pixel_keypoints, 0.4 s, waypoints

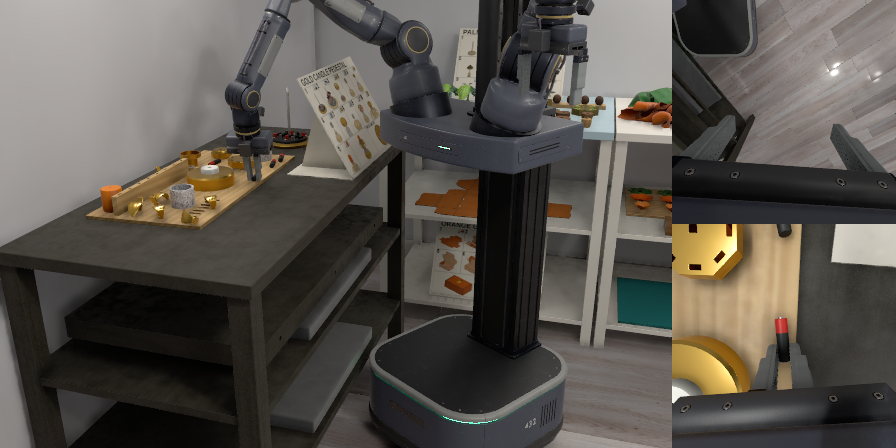R -215 -129 1916, 7 83 55, 98 4 -18, 13. L 382 -236 1310, 3 93 36, 54 29 -79, 110. Base. Camera 581, -3 -93 -35

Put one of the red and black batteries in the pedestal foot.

R424301547427362546435363545 L715201500 B500500500
